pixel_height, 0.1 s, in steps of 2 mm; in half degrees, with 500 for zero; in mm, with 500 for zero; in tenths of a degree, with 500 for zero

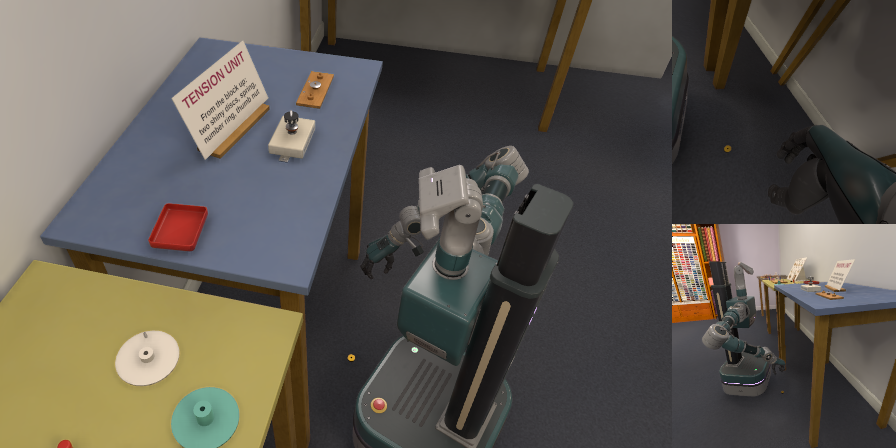R 160 1458 1188, 1 100 -1, -96 1 -29, 38, tips 15 20 125, 24 73 126, 6 73 126, -10 40 66, -22 39 60. Base. Camera 1798, 1 72 69, 100 -1 0

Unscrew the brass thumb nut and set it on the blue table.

R370286149500487500501t500500500i500500500m500500500r500500500l500500500 B500500500
